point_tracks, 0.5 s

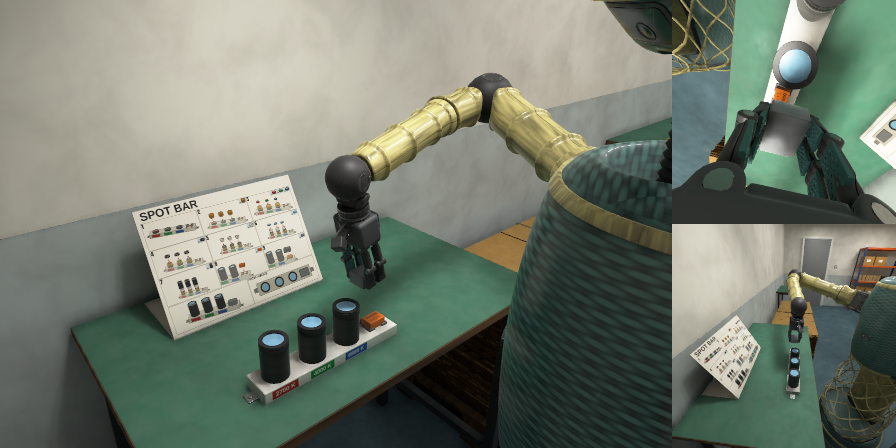R 63 102 1063, 17 82 55, -66 -32 68, 45. Base. Camera 1496, 0 -91 -41
0: (355.8, 224.8, 0.997)
1: (375.1, 276.5, 1.041)
2: (353.8, 264.8, 1.085)
base: (0.000, 0.000, 0.000)

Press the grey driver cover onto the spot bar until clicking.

0: (356.6, 232.4, 0.995)
1: (374.4, 283.9, 1.039)
2: (356.4, 273.1, 1.080)
